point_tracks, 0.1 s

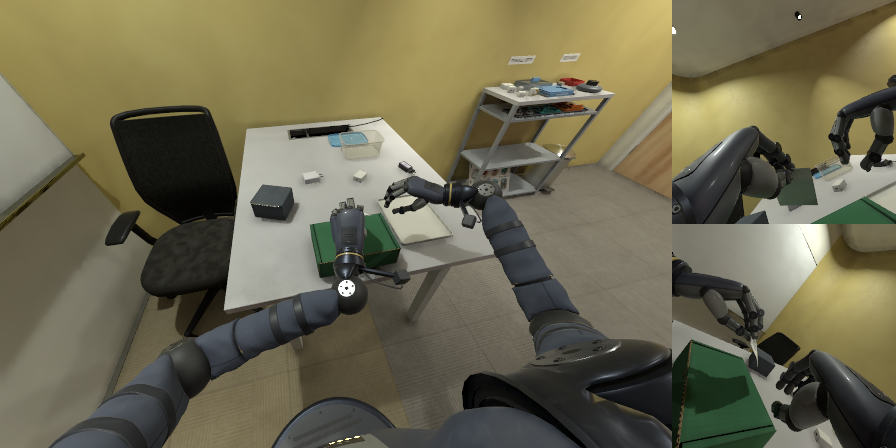R 163 -50 646, -57 39 72, -73 -64 -23, 16, tips 15 31 124, 21 62 126, 4 63 125, -12 63 122, -28 65 109. L 55 -26 577, 14 -31 94, 11 95 30, 0, tips 14 -43 123, 22 -51 125, 4 -58 125, -12 -54 121, -28 -53 109. Camera 1304, 0 -71 -71
0: (427.7, 184.2, 0.560)
1: (395.6, 209.9, 0.650)
2: (387.2, 201.6, 0.642)
3: (0.015, 0.031, 0.124)
4: (0.021, 0.062, 0.126)
5: (0.004, 0.063, 0.125)
6: (-0.012, 0.063, 0.122)
7: (-0.028, 0.065, 0.109)
10: (353.7, 228.3, 0.465)
11: (356.8, 216.5, 0.580)
12: (356.2, 209.0, 0.574)
13: (0.014, -0.043, 0.123)
14: (0.022, -0.051, 0.125)
15: (0.004, -0.058, 0.125)
16: (-0.012, -0.054, 0.121)
17: (-0.028, -0.053, 0.109)

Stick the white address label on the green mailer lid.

10: (353.7, 229.1, 0.466)
11: (356.9, 217.0, 0.582)
12: (356.1, 209.6, 0.576)
13: (0.019, -0.054, 0.119)
14: (0.020, -0.039, 0.120)
15: (0.004, -0.054, 0.123)
